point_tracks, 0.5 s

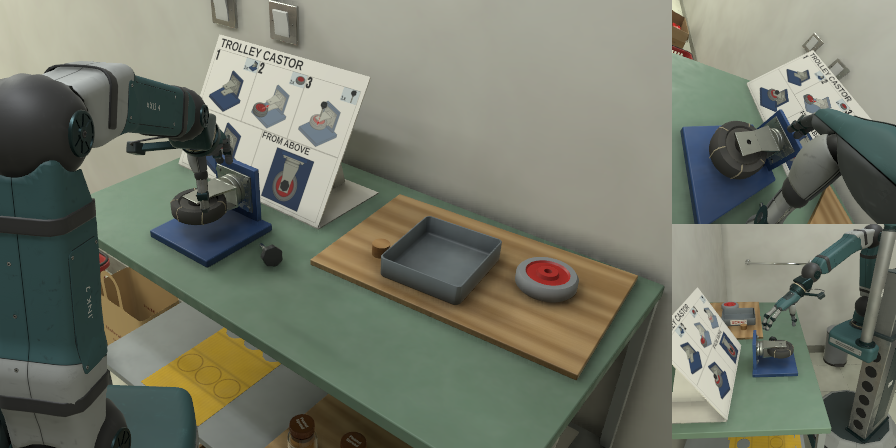R -209 -71 1171, 7 76 65, 9 -65 75, 96, tips 15 -21 118, 21 115 119, 4 115 121. Base. Camera 1550, 1 -85 -52
0: (200.0, 122.3, 1.093)
1: (205.6, 202.9, 1.128)
2: (220.9, 162.0, 1.215)
3: (0.015, -0.021, 0.118)
4: (0.021, 0.115, 0.119)
5: (0.004, 0.115, 0.121)
base: (0.000, 0.000, 0.000)

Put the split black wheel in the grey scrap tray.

0: (171.9, 122.3, 1.113)
1: (200.4, 198.4, 1.142)
2: (195.6, 163.2, 1.233)
4: (0.021, 0.115, 0.120)
5: (0.004, 0.114, 0.121)
